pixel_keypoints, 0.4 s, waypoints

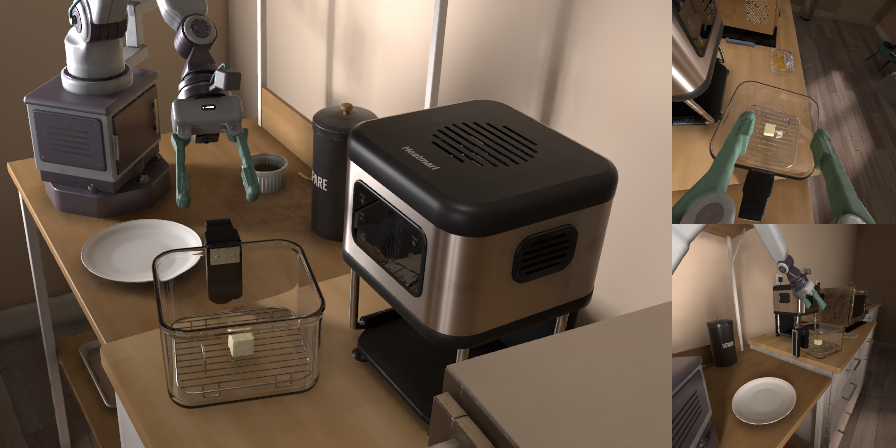R -147 -40 1085, 17 94 -28, -96 10 -25, 70. Camera 1548, 4 -86 -50

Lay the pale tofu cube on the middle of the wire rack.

R368319501416443501345454501
